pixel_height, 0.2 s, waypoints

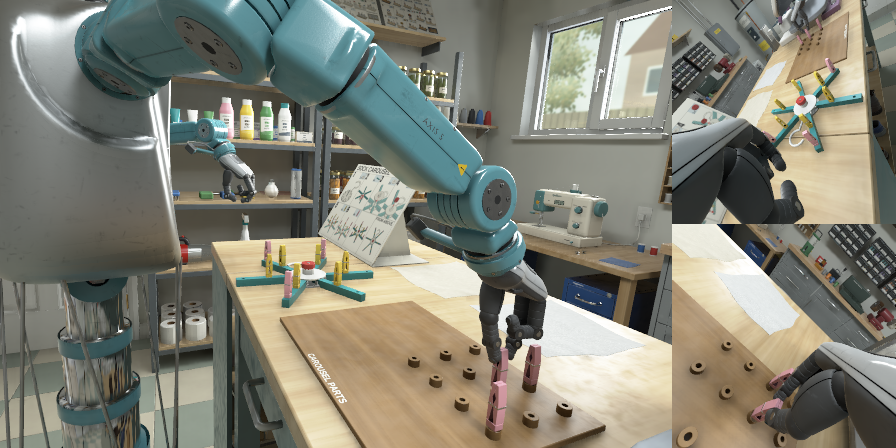R 226 241 464, -3 100 -1, 92 4 40, 2, tips 15 33 124, 16 57 126, 7 43 74. L -262 163 1092, 0 100 0, -93 0 37, 6, tips 17 -31 107, 18 -62 108, 6 -44 74. Base. Camera 316, 1 19 98, 100 -5 0

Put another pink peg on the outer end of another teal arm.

R506325109500500500498t501512496i501488495m500500498 L238203153500500500501t500500500i500500500m500500500 B500500500
